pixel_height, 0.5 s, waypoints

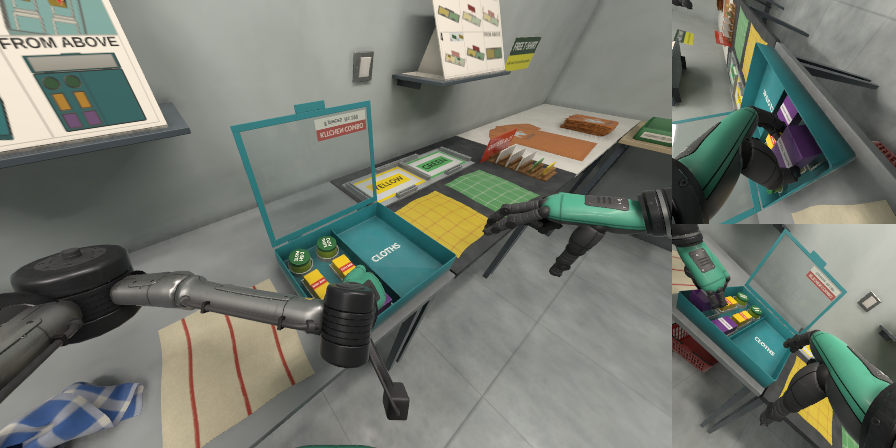R 328 290 270, -20 97 16, -74 -25 63, 96, tips 15 -12 123, 23 106 124, 6 106 125, -10 40 66, -21 39 60. L 21 409 228, -40 85 34, -78 -12 -62, 45, tips 16 -15 124, 24 -75 125, 7 -75 125, -10 -43 56, -22 -42 51. Base. Head 0 33. Camera 491, 0 65 76, 100 0 0

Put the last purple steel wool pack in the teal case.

Rt500500500i500500500r500500500l500500500 L346311057500500500485t501476496i499511498m500513497r500500500l501501501 B500500500
